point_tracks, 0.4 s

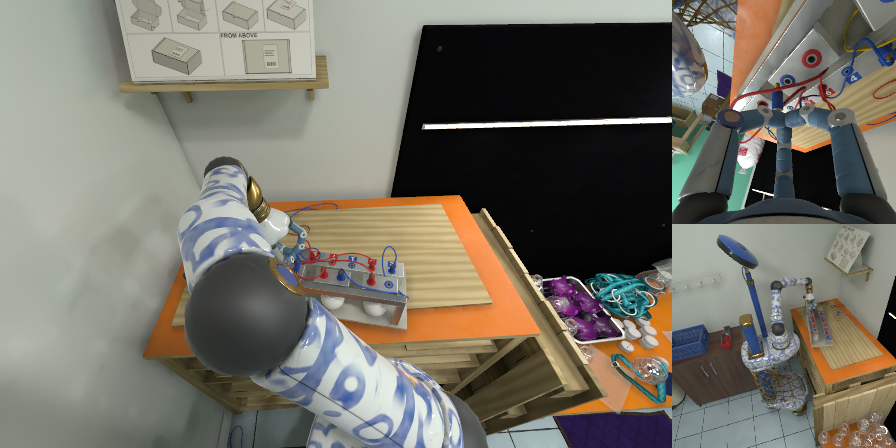R -104 75 654, 37 63 68, 0 -73 68, 0, tips 0 -4 134, 7 4 133, -7 4 135. Base. Head -3 46. Camera 1597, 0 -70 -72
0: (265.5, 222.6, 0.573)
1: (292.0, 257.2, 0.647)
2: (292.9, 250.6, 0.661)
3: (0.000, -0.004, 0.134)
4: (0.007, 0.004, 0.133)
5: (-0.007, 0.004, 0.135)
base: (0.000, 0.000, 0.000)
head: (-0.049, 0.798)

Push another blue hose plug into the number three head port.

0: (259.1, 218.8, 0.576)
1: (286.2, 253.6, 0.651)
2: (287.2, 247.1, 0.665)
3: (0.000, 0.004, 0.127)
4: (-0.004, -0.002, 0.125)
5: (0.005, -0.003, 0.125)
head: (-0.050, 0.798)
